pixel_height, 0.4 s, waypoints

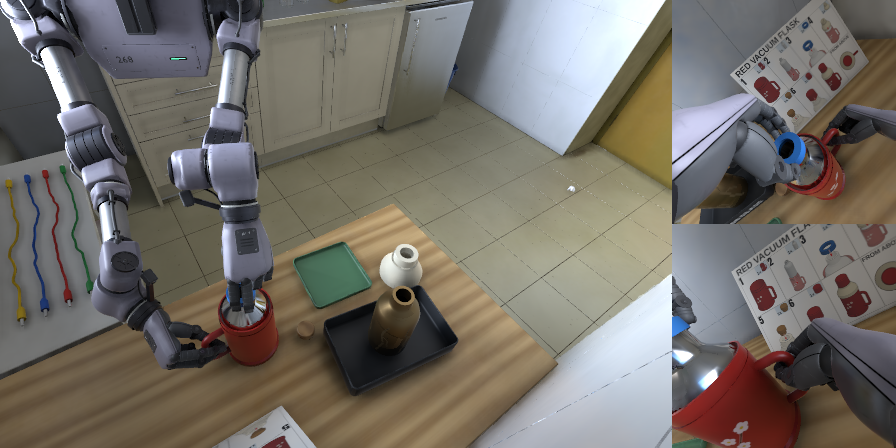R -185 688 288, 89 42 15, 16 1 -99, 0, tips 15 46 123, 21 53 126, 5 44 124, -12 43 56, -28 41 51. L -135 561 338, -6 100 -3, -28 1 96, 45, tips 15 -17 124, 23 -76 125, 5 -76 125, -12 -43 55, -28 -40 51. Base. Camera 776, 5 74 67, 100 -7 0

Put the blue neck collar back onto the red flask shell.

R217345088t503524488i499482492m500490493r500500500l500500500 L239290213502500494485t501489499i500506499m500505499r500500500l500501501
